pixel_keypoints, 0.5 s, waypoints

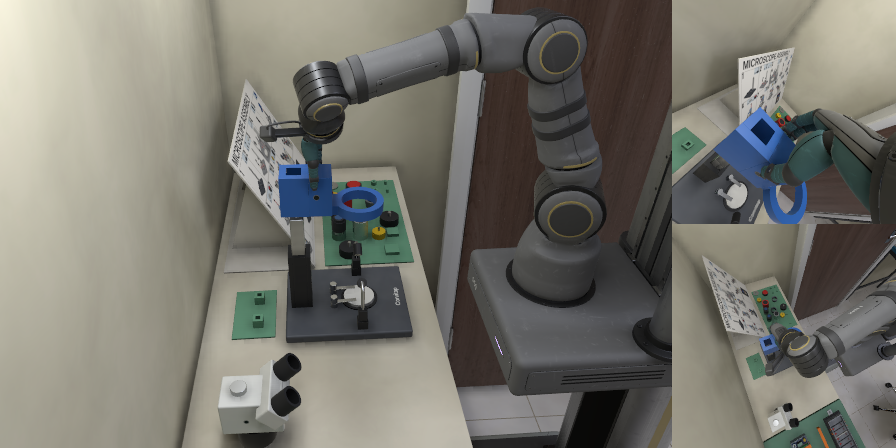R -35 -81 970, 1 82 57, -5 -57 82, 42, tips 14 13 104, 21 67 105, 6 67 105. Base. Camera 1597, -2 -82 -57

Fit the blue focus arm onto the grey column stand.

R474334507479444512479423500t503538486i498480495m499480494
